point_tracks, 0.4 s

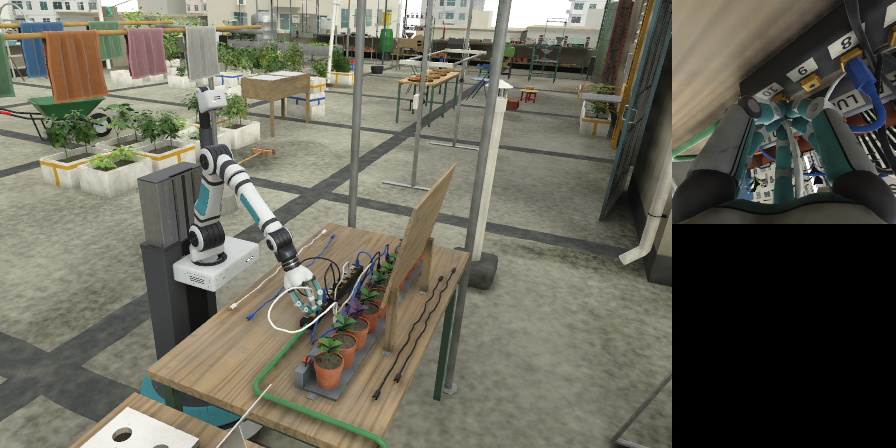R -80 281 1646, 42 91 5, 78 -33 -53, 10, tips 0 -10 145, 12 -3 146, 8 13 146, -9 10 146, -10 -2 145. Base. Camera 983, 3 -92 -40
0: (295.5, 275.0, 1.640)
1: (307.5, 308.7, 1.654)
2: (314.3, 306.5, 1.638)
3: (0.000, -0.010, 0.145)
4: (0.012, -0.003, 0.146)
5: (0.008, 0.013, 0.146)
6: (-0.009, 0.010, 0.146)
7: (-0.010, -0.002, 0.145)
base: (0.000, 0.000, 0.000)

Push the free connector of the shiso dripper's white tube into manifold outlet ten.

0: (296.8, 280.6, 1.647)
1: (304.8, 315.3, 1.670)
2: (319.7, 310.6, 1.635)
3: (0.000, 0.024, 0.113)
4: (-0.033, 0.011, 0.093)
5: (-0.020, -0.027, 0.094)
6: (0.020, -0.028, 0.093)
7: (0.034, 0.010, 0.093)
